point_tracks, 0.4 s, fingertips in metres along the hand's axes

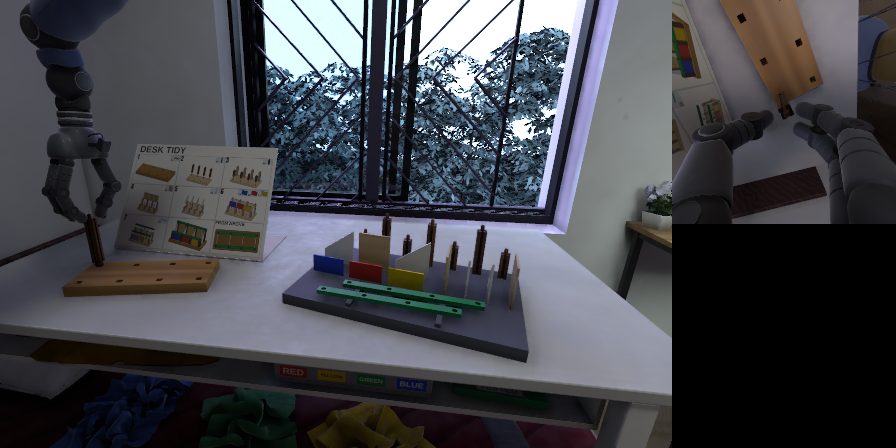R -539 -29 769, -2 97 22, -42 20 -89, 27, tips 0 -25 177, 15 24 178, -15 24 178. Base. Camera 367, 1 -95 -31
0: (79.4, 153.5, 0.742)
1: (98.3, 208.0, 0.790)
2: (75.8, 211.5, 0.748)
3 thumb: (0.000, -0.025, 0.177)
4 index: (0.015, 0.024, 0.178)
5 middle: (-0.015, 0.024, 0.178)
base: (0.000, 0.000, 0.000)

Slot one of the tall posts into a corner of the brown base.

0: (62.5, 144.4, 0.707)
1: (90.4, 199.0, 0.768)
2: (67.4, 205.1, 0.728)
3 thumb: (0.000, -0.026, 0.177)
5 middle: (-0.015, 0.023, 0.178)
